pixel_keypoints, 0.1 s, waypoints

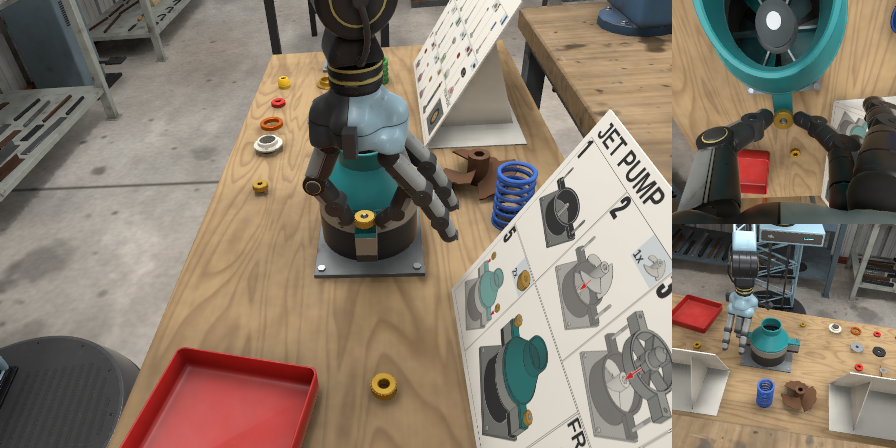R 38 -14 682, 9 78 62, 98 5 -20, 26, tips 0 -26 175, 30 108 169, 0 22 177, -30 107 170. Base. Camera 536, -9 -78 -62

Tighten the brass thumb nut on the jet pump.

R522360499513488489543478509t500500500i500500500m500499500r500500500 B500500500
